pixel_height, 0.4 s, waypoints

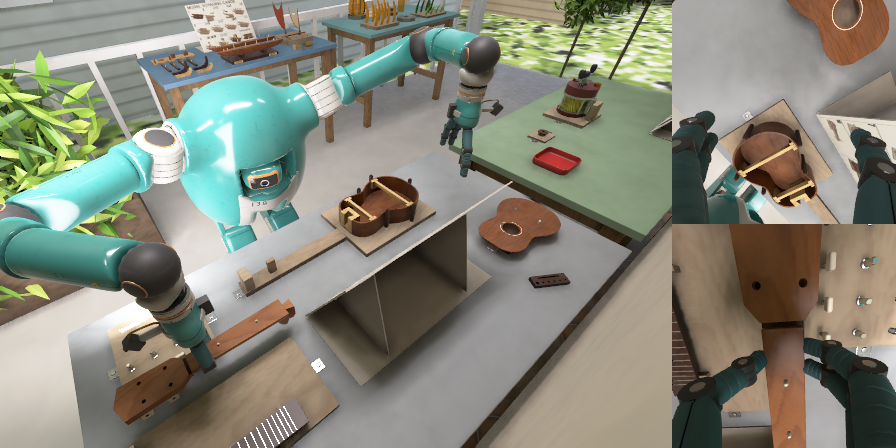R -254 562 271, -1 100 -1, -60 0 80, 31, tips 0 -24 145, 12 24 147, -12 24 146. L 293 447 732, -1 100 0, 2 0 -100, 126, tips 0 75 145, 12 -74 147, -12 -74 147. Base. Camera 646, -2 68 73, 100 3 0

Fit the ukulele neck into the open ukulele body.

R245274113501500500485t500526488i500479492m500479493 L455153198 B500500500
